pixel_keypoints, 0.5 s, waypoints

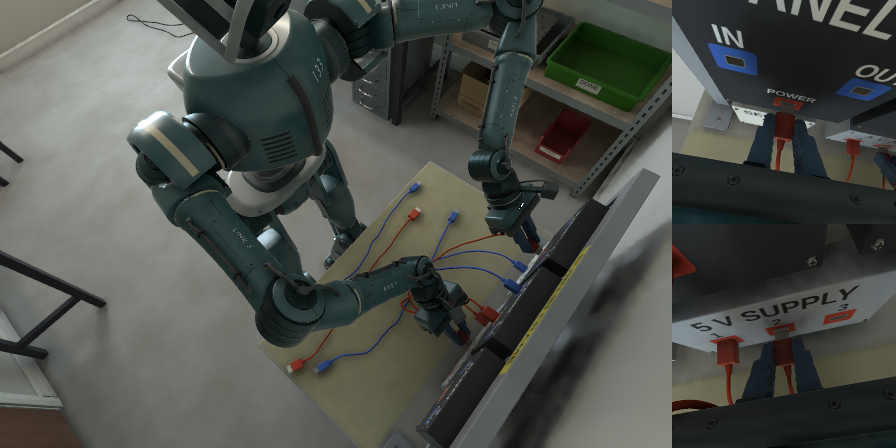R 275 245 838, 57 72 40, -66 69 -30, 20. L 410 40 806, 57 72 39, -67 68 -30, 20. Base. Camera 945, -8 -47 -88

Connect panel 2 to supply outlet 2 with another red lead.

R608623489638669485630684488 L680474489699545489706530485 B499500500
